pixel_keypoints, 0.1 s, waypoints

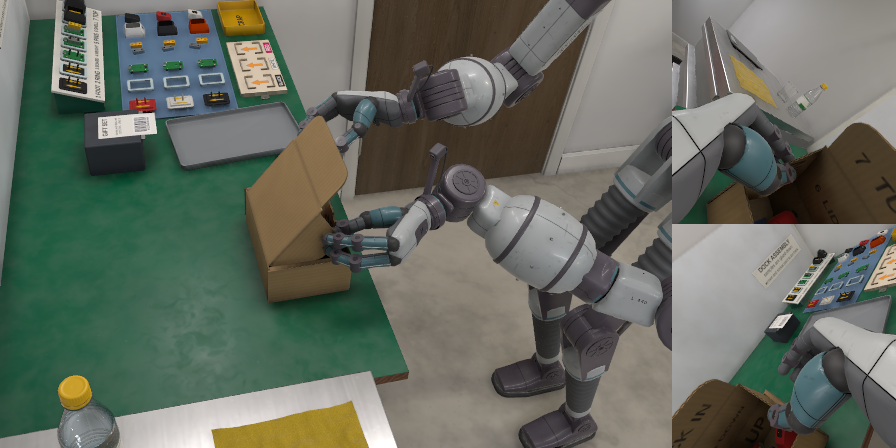R -31 -153 1320, -66 69 -31, -71 -43 56, 46, tips 21 24 153, 30 91 155, 6 91 154. L -3 26 1164, -100 8 3, -3 -68 73, 0, tips 23 -46 153, 30 -64 155, 6 -65 155. Base. Camera 1731, 6 -73 -68

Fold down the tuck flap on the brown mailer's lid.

R507260484491346498462329491t500499500i500500500m500500500 L569515499496517500497529500t502484494i499510495m500505496 B500500500
